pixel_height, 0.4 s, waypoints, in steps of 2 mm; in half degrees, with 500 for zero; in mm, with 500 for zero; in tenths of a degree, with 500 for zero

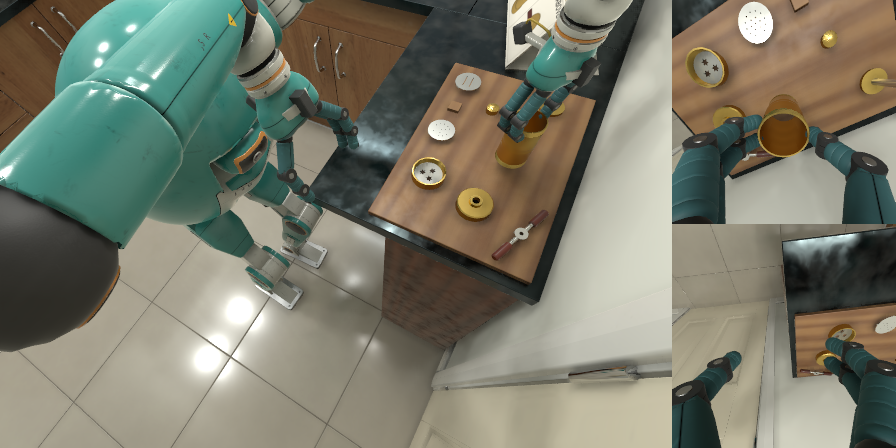R -59 423 311, 35 92 -19, 54 -3 84, 92, tips 0 -56 146, 12 53 146, -12 53 146. L 267 454 396, 1 100 0, 86 -1 51, 46, tips 0 33 145, 12 -31 146, -12 -31 146. Base. Camera 1407, -10 89 44, 99 11 0

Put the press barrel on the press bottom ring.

R362148472485504471487t500504500i500499500m500499500 L471125481499470501485t500473491i500521494m500521495 B500499500
